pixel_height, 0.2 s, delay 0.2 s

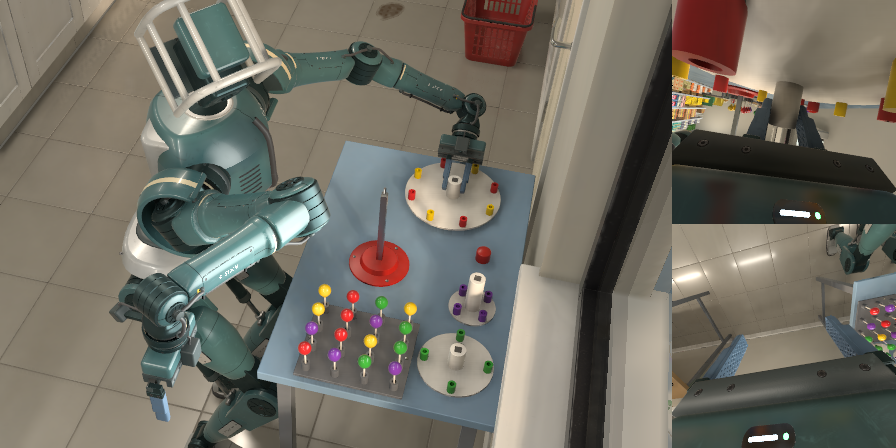R -232 1228 823, 0 100 0, 23 0 97, 110. L 316 1532 1603, -22 50 -84, 97 0 -26, 33. Base. Camera 1577, 1 72 69, 100 -2 0

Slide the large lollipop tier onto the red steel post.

R175382349 L454163129500500500467 B500500500
